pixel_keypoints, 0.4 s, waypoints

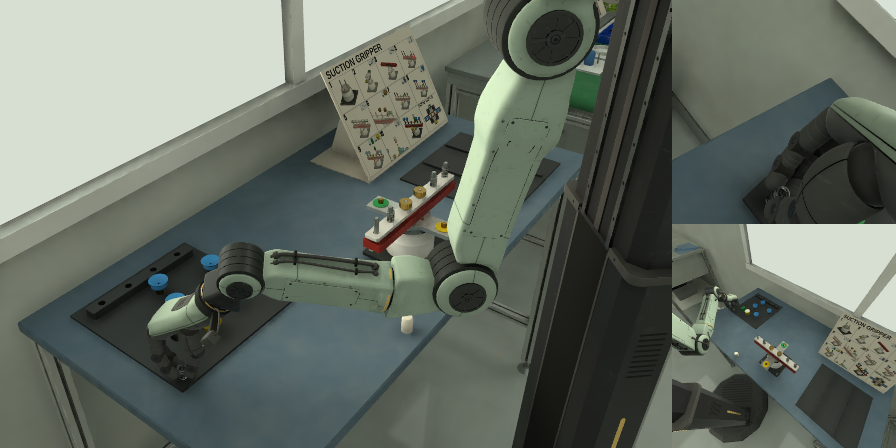R -266 249 1187, 0 82 57, -95 -17 25, 6, tips 19 44 149, 30 68 150, 8 70 149, -13 49 72. Base. Camera 916, -1 -82 -57

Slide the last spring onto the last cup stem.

R348580490362663491352659490t500505499i500498500m500498499r500500500 B500500500
